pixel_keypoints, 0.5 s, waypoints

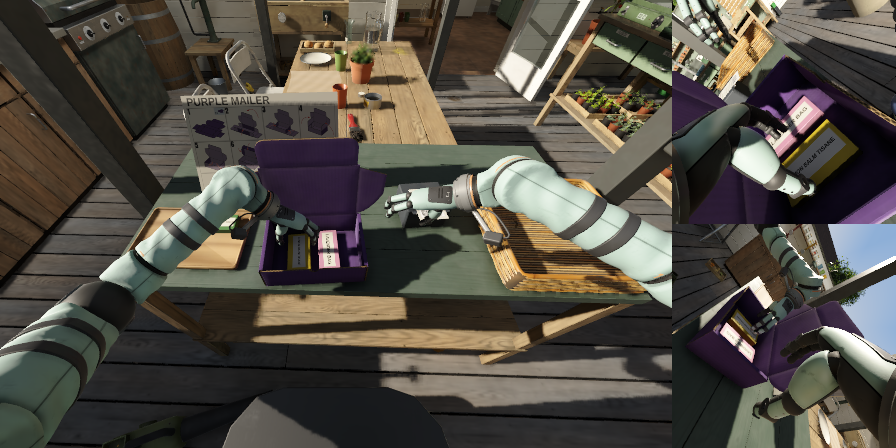R 149 -14 535, -21 36 91, -95 -28 -11, 64, tips 13 1 104, 18 77 105, 4 78 105. L -95 42 626, 0 62 78, -100 5 -4, 66, tips 13 0 105, 18 -78 106, 4 -78 105. Base. Head 0 45. Camera 578, 0 -63 -78

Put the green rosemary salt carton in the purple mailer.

R602448500586496499552481501t500500500i500501500m500500500 L433455420427517422461505441t500500500i500501500 B500500500 E501500
